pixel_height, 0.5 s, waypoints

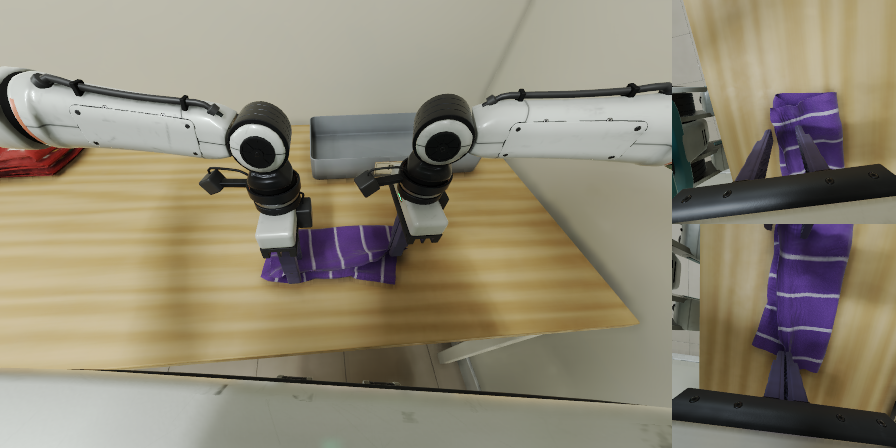R 122 402 243, 0 100 0, -8 0 100, 2. L -80 402 204, 1 99 -11, -7 11 99, 42. Base. Head 3 53. Camera 434, 0 80 61, 100 0 0

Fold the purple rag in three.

R395247032500500500498 L291264031479500499504 B500500500 E500499
